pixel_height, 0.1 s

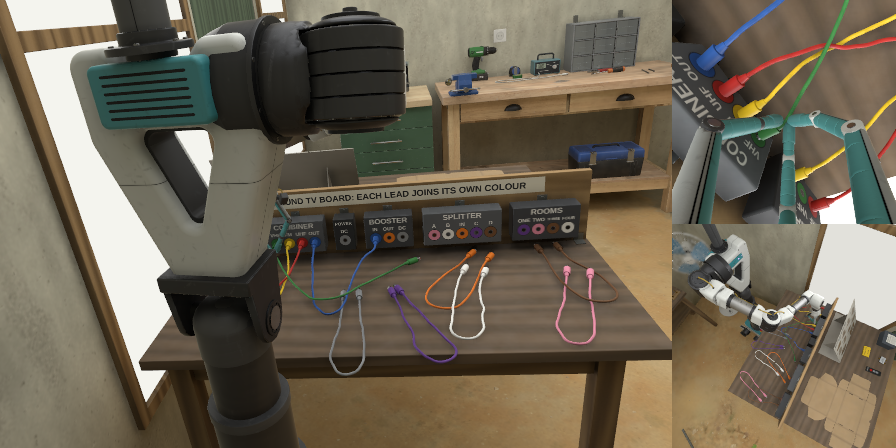R -229 553 1154, 2 99 12, -93 6 -37, 4, tips 0 -8 198, 8 7 199, 0 7 197. Base. Camera 616, -5 40 92, 99 11 0

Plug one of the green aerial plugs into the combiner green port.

R274245065501500500502t500514496i484488493m511486493 B500500500
